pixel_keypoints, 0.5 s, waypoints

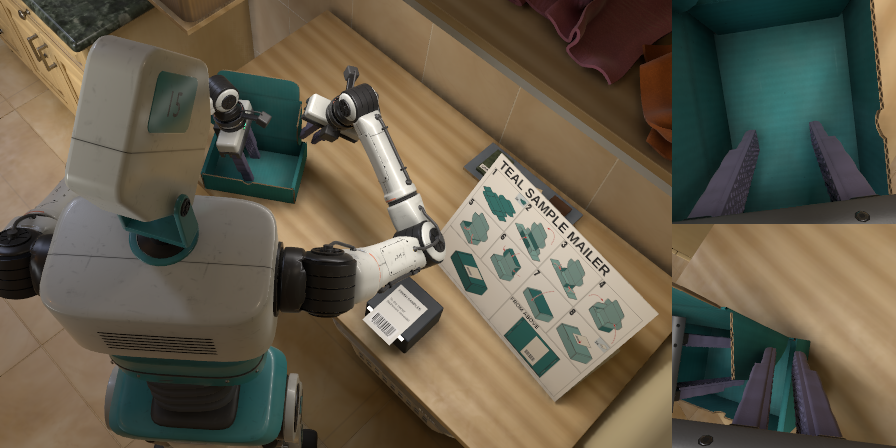R -58 -200 1603, -40 13 91, 87 36 33, 18. L -203 -140 1698, 15 51 85, -18 86 -48, 54. Base. Camera 1430, 2 -49 -87

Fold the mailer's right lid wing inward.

R464353509442344509459357511 L402369505411431505418397503 B500500500
